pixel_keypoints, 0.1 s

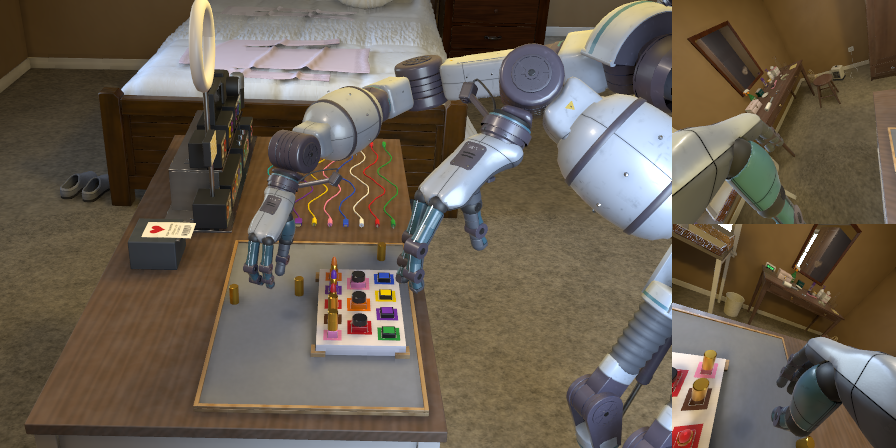R -129 99 1634, -2 90 44, -50 37 -78, 31, tips 22 33 153, 33 84 154, 9 84 154. L 147 42 1077, -1 89 46, 74 -30 60, 119, tips 22 14 152, 30 -130 154, 6 -130 154. Camera 962, 2 -89 -46

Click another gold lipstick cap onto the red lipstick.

R416482515424554513411567516t500500500i500500500m500501500 L615424500640523500572572500
